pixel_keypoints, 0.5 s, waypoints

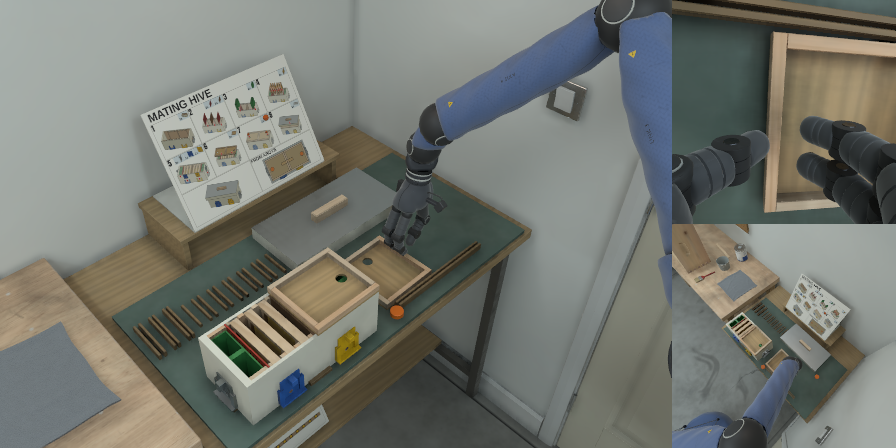R 168 43 1625, -11 82 56, -70 33 -63, 21, tips 0 -23 177, 15 21 178, -15 21 178. Base. Camera 1189, -1 -75 -66

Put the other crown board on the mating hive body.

R577464504575520506562530503t500500500i500500500m500500499 B500500500
